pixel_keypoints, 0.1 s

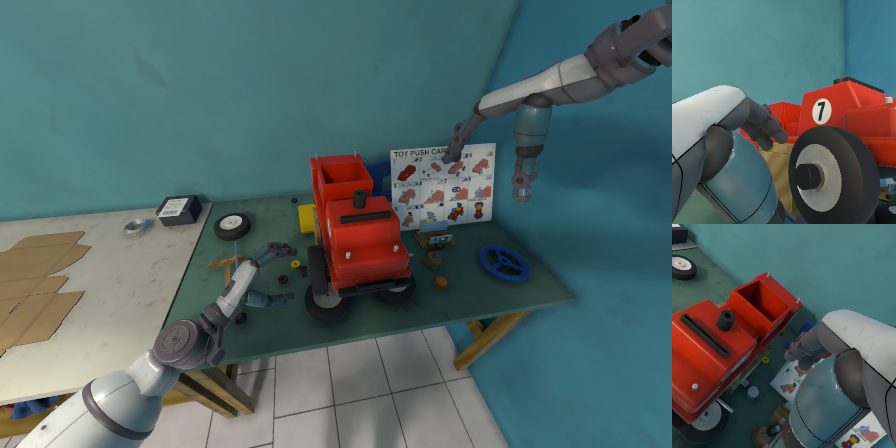R 255 -93 389, 0 75 66, -40 -60 69, 119, tips 21 -14 152, 30 130 154, 6 130 155. L -124 133 586, 78 2 63, 1 100 -4, 96, tips 21 -2 153, 33 -117 155, 9 -120 154. Base. Head -9 41. Camera 1411, 0 -75 -66

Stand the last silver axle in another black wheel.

R681301501 L398579505443603510447547506t500490500i500511500m500511500 B500500500 E499500
